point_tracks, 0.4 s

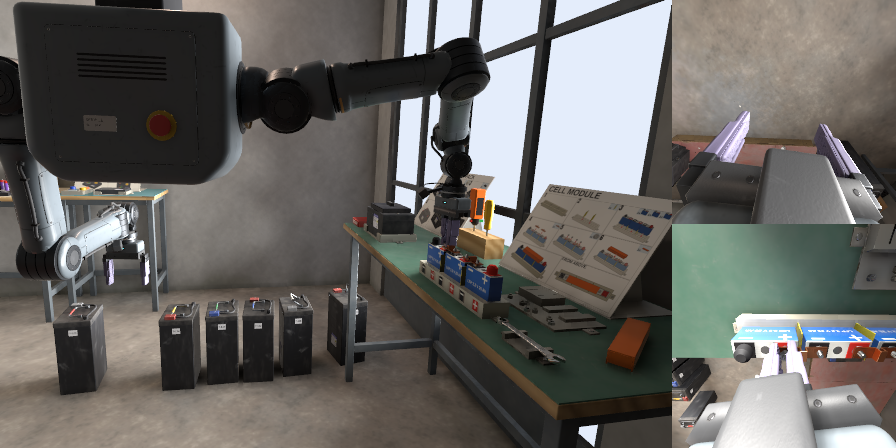R 309 47 1102, -4 98 18, 39 18 -90, 12. L -643 173 1242, -3 98 19, 100 2 7, 94. Base. Camera 1175, 3 -98 -19
0: (451.7, 196.6, 1.080)
1: (444.1, 238.9, 1.117)
2: (451.6, 241.5, 1.088)
10: (124.1, 241.4, 1.219)
11: (145.5, 279.4, 1.245)
12: (107.4, 279.0, 1.238)
base: (0.000, 0.000, 0.000)

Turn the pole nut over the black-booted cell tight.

0: (452.0, 196.7, 1.079)
1: (444.0, 238.3, 1.123)
2: (452.2, 242.3, 1.078)
10: (124.1, 241.4, 1.219)
11: (145.6, 279.5, 1.245)
12: (107.4, 279.0, 1.238)
